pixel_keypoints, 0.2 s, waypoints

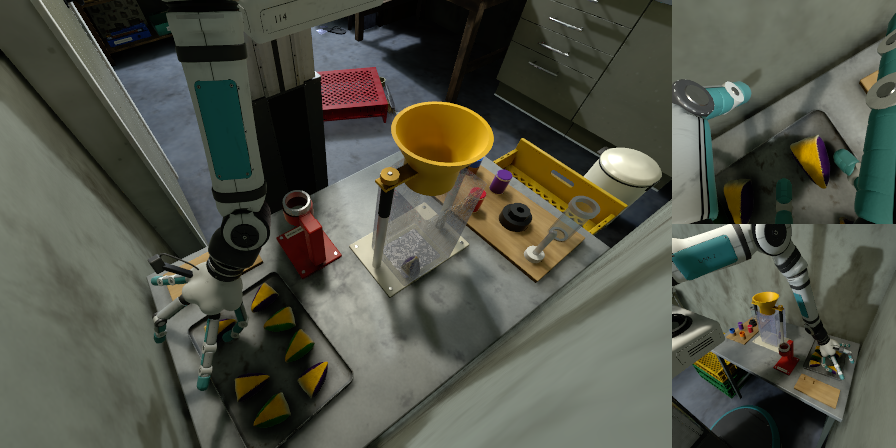R -261 191 595, -49 77 41, 63 0 77, 106, tips 0 -60 147, 112 -37 130, 36 50 147, -36 49 146, -113 -37 129. Camera 673, -3 -58 -81

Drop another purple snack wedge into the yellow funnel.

R385597542338671561386652518t500510500i501500499m489485500r511485500l500500500
